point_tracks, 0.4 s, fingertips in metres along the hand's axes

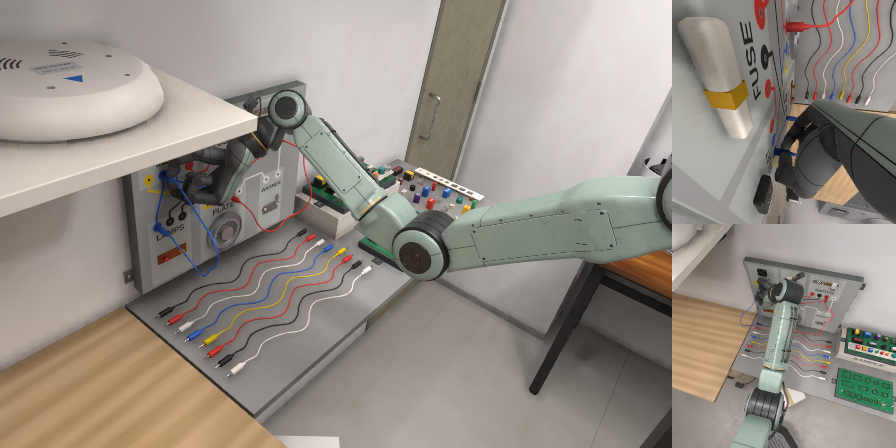R -314 -82 950, -95 10 -28, -6 86 51, 0, tips 20 44 128, 24 67 132, 9 54 76, -14 51 67. Base. Camera 790, 13 -82 -55
0: (230.3, 173.5, 0.984)
1: (163.7, 173.5, 0.945)
2: (164.9, 183.4, 0.955)
3 thumb: (0.020, 0.044, 0.128)
4 index: (0.024, 0.067, 0.132)
5 middle: (0.009, 0.054, 0.076)
6 ring: (-0.014, 0.051, 0.067)
base: (0.000, 0.000, 0.000)

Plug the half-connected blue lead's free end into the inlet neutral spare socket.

0: (252.3, 173.3, 0.994)
1: (187.2, 171.3, 0.952)
2: (188.6, 185.7, 0.968)
3 thumb: (0.022, 0.035, 0.129)
4 index: (0.023, 0.078, 0.130)
5 middle: (0.008, 0.052, 0.089)
6 ring: (-0.014, 0.048, 0.080)
